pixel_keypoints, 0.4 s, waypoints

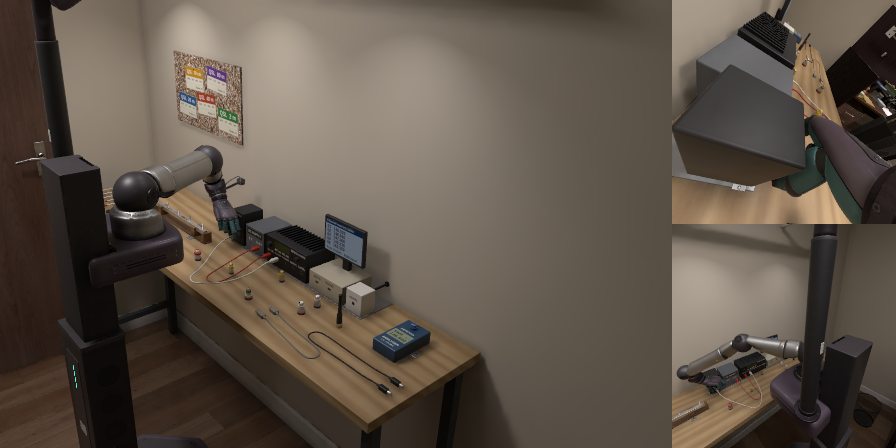R -385 41 2203, 4 92 40, 49 33 -81, 35, tips 15 22 124, 24 72 126, 7 72 125, -10 41 64, -22 40 57. Base. Camera 969, 4 -92 -40

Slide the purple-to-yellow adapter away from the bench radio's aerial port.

R389467492390510491394516495t500500500i500500500m500500500r500500502l500500501 B500500500
